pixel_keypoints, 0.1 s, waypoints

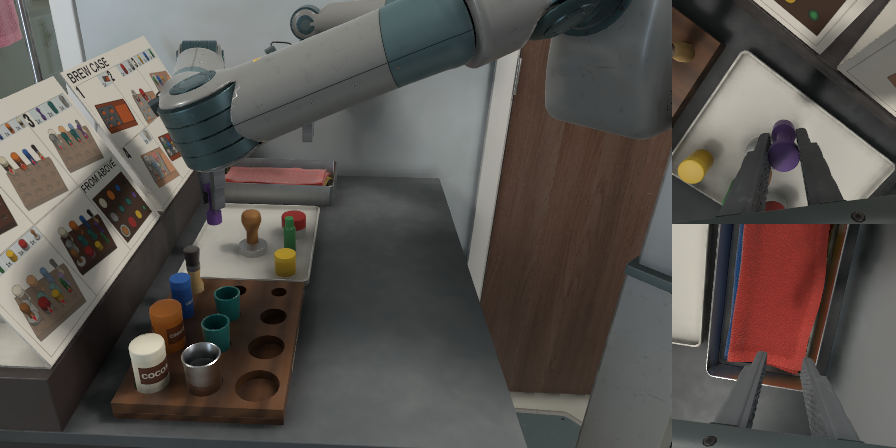R -68 -221 1363, -2 89 45, 3 -45 89, 39. L -237 -47 1070, -2 89 46, -69 -35 64, 28. Base. Camera 571, 1 -89 -46

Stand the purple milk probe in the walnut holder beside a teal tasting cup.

R471291500 L376383469375469469387480471 B500500500
